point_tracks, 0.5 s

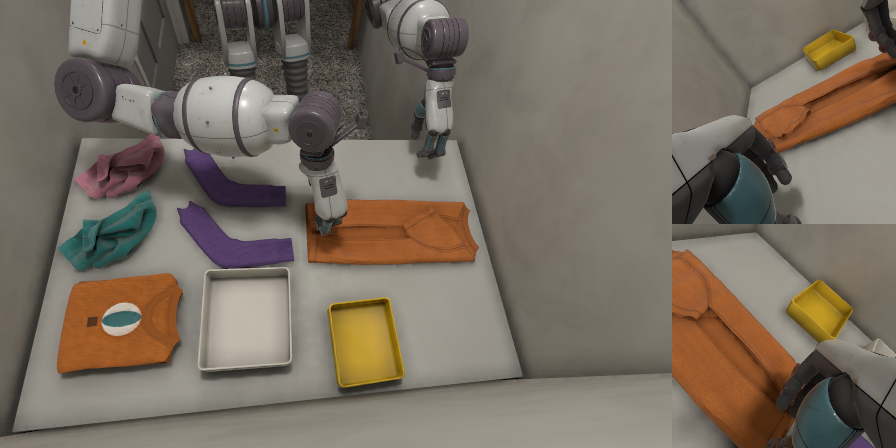R -33 -41 839, -23 15 96, 28 96 -8, 34, tips 21 31 153, 30 85 154, 6 85 155. L 224 -215 951, -13 41 90, -28 -89 37, 38, tips 21 -29 154, 30 -87 155, 6 -87 154. Base. Camera 822, 13 -41 -90
0: (332.3, 193.5, 0.724)
1: (317.7, 194.4, 0.842)
2: (324.2, 216.3, 0.837)
3: (0.021, 0.031, 0.153)
4: (0.030, 0.085, 0.154)
5: (0.006, 0.085, 0.155)
10: (436.9, 110.5, 0.843)
11: (415.3, 133.3, 0.962)
12: (423.3, 150.8, 0.941)
13: (0.021, -0.029, 0.154)
14: (0.030, -0.087, 0.155)
15: (0.006, -0.087, 0.154)
base: (0.000, 0.000, 0.000)

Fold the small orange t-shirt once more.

0: (337.2, 194.3, 0.728)
1: (314.5, 195.4, 0.839)
2: (328.8, 213.6, 0.844)
10: (436.9, 110.4, 0.843)
11: (415.3, 133.2, 0.962)
12: (423.4, 150.8, 0.941)
13: (0.021, -0.028, 0.153)
14: (0.030, -0.087, 0.154)
15: (0.006, -0.088, 0.154)
